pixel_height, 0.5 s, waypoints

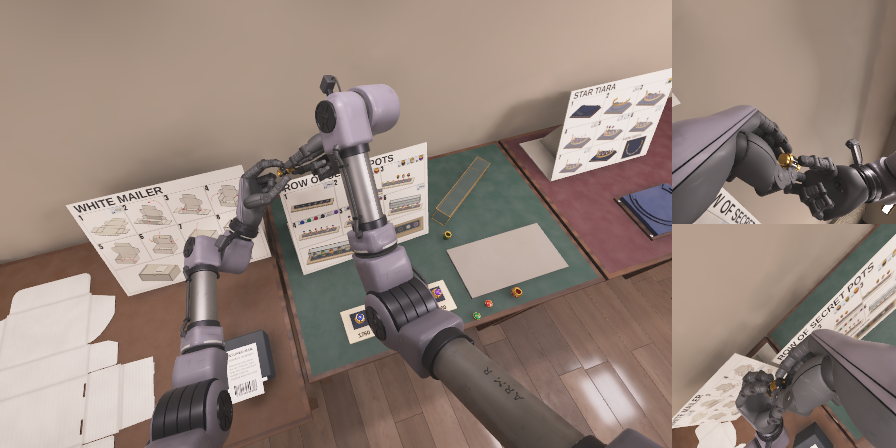R -90 497 427, -87 45 -19, 29 80 53, 12, tips 15 33 124, 22 61 125, 5 59 125, -12 44 55, -28 41 51. L -117 511 418, 86 -43 27, 41 27 -87, 18, tips 15 -30 124, 22 -64 125, 5 -63 125, -12 -43 56, -28 -40 51. Base. Head -17 60. Camera 877, 0 87 50, 100 0 0

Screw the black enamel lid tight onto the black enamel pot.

R292165381557473515488t501514495i499491497m500496499r500500500l500500500 L280172366458520488508t500504500i500496500m500496500r500502504l500501503 B500500500
